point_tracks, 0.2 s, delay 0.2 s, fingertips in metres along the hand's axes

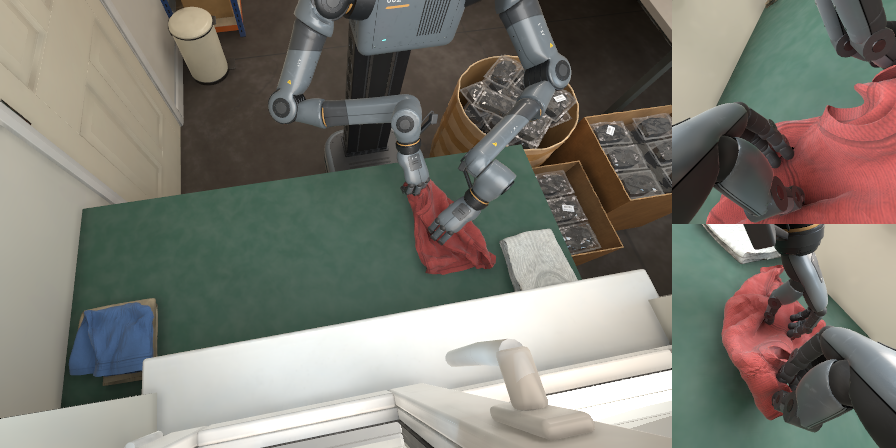R 224 -122 1017, -3 28 96, 38 89 -24, 0, tips 18 44 121, 25 60 125, 6 58 125, -13 52 121. L 310 10 1020, -1 38 93, 76 -60 25, 32, tips 17 -23 124, 26 -70 125, 6 -71 125, -15 -71 121. Base. Camera 974, 1 -38 -93
0: (421.7, 163.8, 0.902)
1: (409.0, 178.9, 1.019)
2: (411.9, 184.7, 1.015)
3 thumb: (0.018, 0.044, 0.121)
4 index: (0.025, 0.060, 0.125)
5 middle: (0.006, 0.058, 0.125)
6 ring: (-0.013, 0.052, 0.121)
10: (452.8, 209.9, 0.909)
11: (445.4, 221.3, 1.026)
12: (433.5, 231.8, 1.013)
13 thumb: (0.017, -0.023, 0.124)
14 index: (0.026, -0.070, 0.125)
15 middle: (0.006, -0.071, 0.125)
16 ring: (-0.015, -0.071, 0.121)
base: (0.000, 0.000, 0.000)

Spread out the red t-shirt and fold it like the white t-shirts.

0: (421.7, 163.8, 0.902)
1: (409.0, 178.8, 1.019)
2: (411.9, 184.6, 1.015)
3 thumb: (0.022, 0.070, 0.106)
4 index: (0.023, 0.037, 0.115)
5 middle: (0.006, 0.048, 0.120)
6 ring: (-0.013, 0.053, 0.121)
10: (452.2, 210.4, 0.913)
11: (444.8, 221.7, 1.030)
12: (433.0, 232.1, 1.017)
14 index: (0.026, -0.071, 0.125)
